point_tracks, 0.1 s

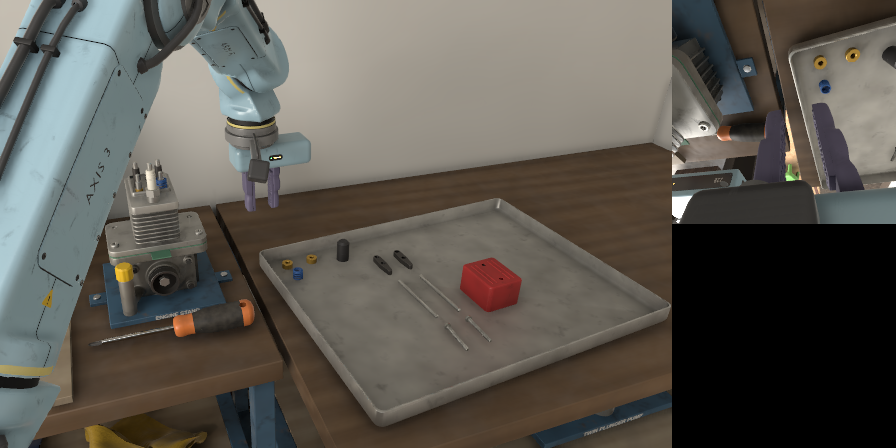R -113 -32 861, -3 88 48, 91 -17 37, 22. Base. Camera 507, 3 -88 -48
0: (250.2, 116.8, 0.803)
1: (238.8, 202.2, 0.853)
2: (267.6, 197.4, 0.869)
base: (0.000, 0.000, 0.000)

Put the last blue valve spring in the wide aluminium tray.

0: (213.3, 91.9, 0.772)
1: (203.7, 181.9, 0.822)
2: (234.4, 177.6, 0.837)
